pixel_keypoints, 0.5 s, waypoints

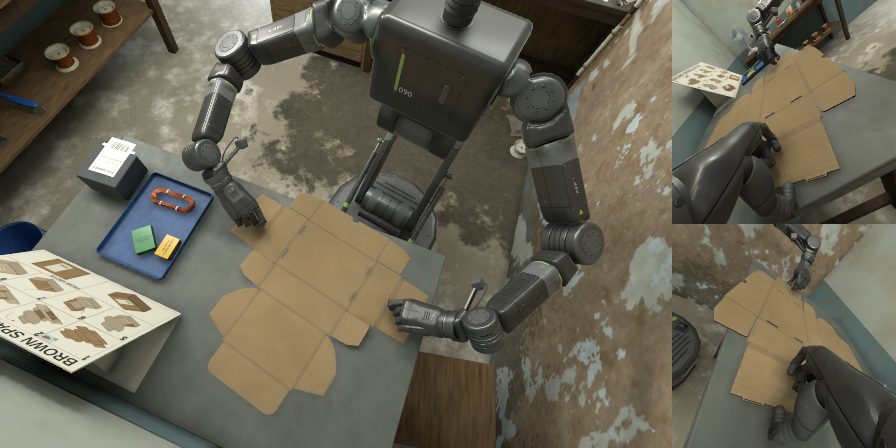R -234 -19 986, 5 49 87, 71 60 -37, 30, tips 16 16 107, 16 77 108, 6 44 74, -10 40 66, -22 39 60. L 179 233 891, -14 37 92, 92 38 -1, 30, tips 15 -16 107, 16 -77 108, 6 -44 75, -10 -40 66, -22 -39 60. Base. Camera 900, 4 -41 -91

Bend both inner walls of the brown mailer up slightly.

R404448481412480480421493482t501502499i500500500m500500500r500500500l501500499 L588621479577635483561626481t501497499i500500500m500500499r500500500l501500499
